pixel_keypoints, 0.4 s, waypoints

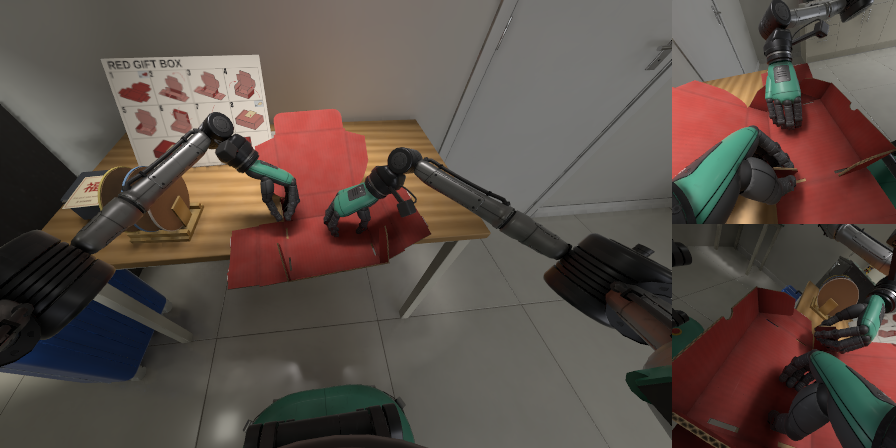R 29 17 592, -2 63 78, -100 5 -7, 42, tips 15 18 124, 21 76 125, 4 75 125, -12 76 122, -27 78 109. L -124 -22 563, 6 90 44, -93 21 -30, 5, tips 15 -33 125, 21 -54 126, 4 -53 126, -13 -56 121, -27 -59 109. Base. Camera 1245, 2 -63 -77

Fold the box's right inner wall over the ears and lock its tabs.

R514461512525509509497512510t499500500i500501501m500501500r500500500l500500500 L445415489448489506455486505t506456477i498524487m502513493r501504499l500501500 B500500500
